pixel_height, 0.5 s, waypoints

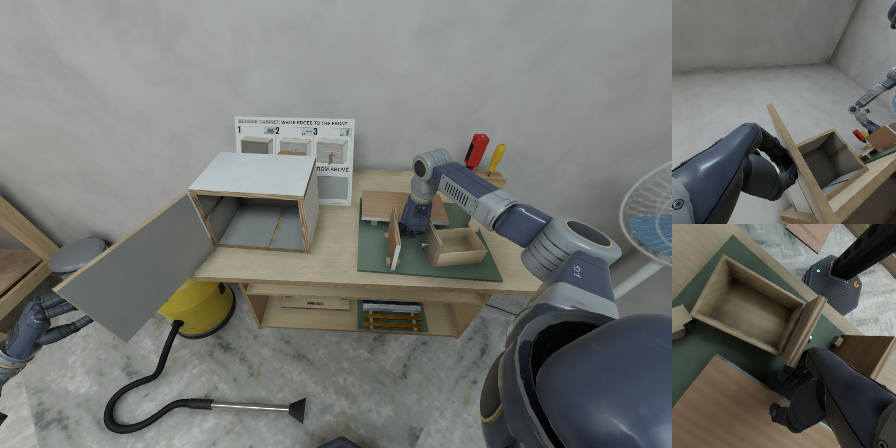R 245 532 588, 7 72 69, -7 69 -72, 34, tips 15 23 124, 21 71 125, 4 72 125, -12 72 122, -27 74 109. L -490 484 274, 67 29 68, -20 96 -21, 7, tips 20 -36 123, 20 -55 125, 4 -59 127, -12 -50 122, -28 -52 109. Base. Head -20 43. Camera 598, 0 68 73, 100 0 0

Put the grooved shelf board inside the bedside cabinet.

R411216048519500498499t500500501i501500500m500501500r500499500l500500500 L101302113500500500493t496490497i500507498m500508496r500500500l500500500 B500500500
